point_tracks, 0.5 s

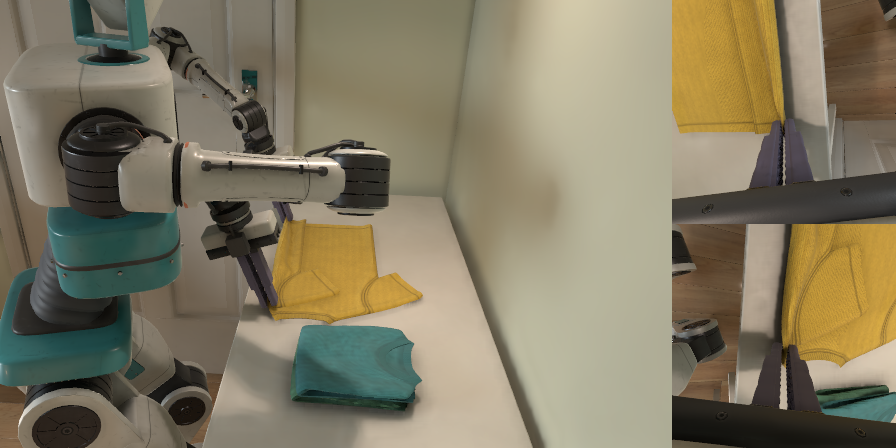R -127 140 1034, 29 86 43, 96 -24 -15, 8. L -122 -20 1347, 28 86 43, -96 25 14, 4. Base. Camera 630, 5 -89 -45
0: (244.5, 243.9, 0.983)
1: (260.5, 299.0, 1.036)
2: (274.2, 295.7, 1.032)
10: (269.0, 171.1, 1.295)
11: (280.8, 216.1, 1.349)
12: (290.1, 213.7, 1.346)
base: (0.000, 0.000, 0.000)

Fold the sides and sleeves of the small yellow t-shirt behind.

0: (241.7, 242.8, 0.982)
1: (247.9, 299.7, 1.038)
2: (276.0, 294.2, 1.031)
10: (266.9, 170.2, 1.295)
11: (270.2, 217.0, 1.351)
12: (292.1, 212.3, 1.344)
